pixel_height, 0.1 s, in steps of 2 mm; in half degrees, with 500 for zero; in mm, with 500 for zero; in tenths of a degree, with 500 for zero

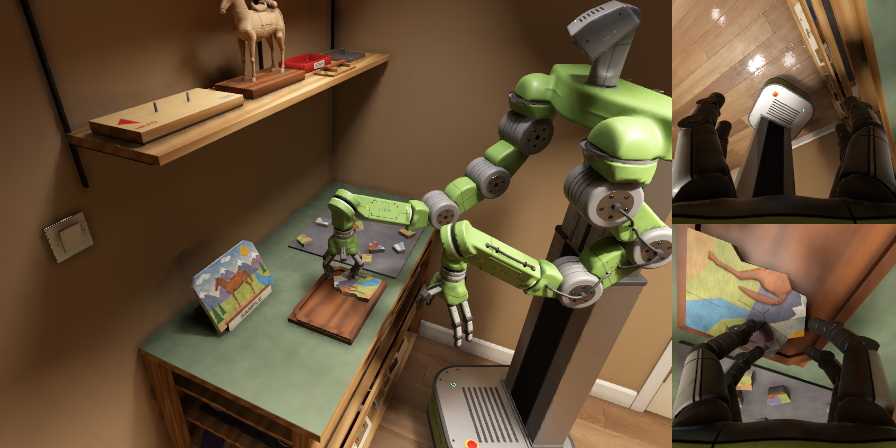R 30 823 1054, 0 100 5, -100 0 -2, 55, tips 18 -36 147, 18 35 147, -18 33 147, -18 -34 147. L 285 771 788, 0 100 0, -50 0 86, 126, tips 18 74 147, 18 -74 147, -18 -74 147, -18 74 147. Base. Camera 1680, 1 52 85, 100 -1 0

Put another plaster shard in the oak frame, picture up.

R341266436500499500504t500498500i500502500m500503500r500496500 L441320454500500500500 B500500500
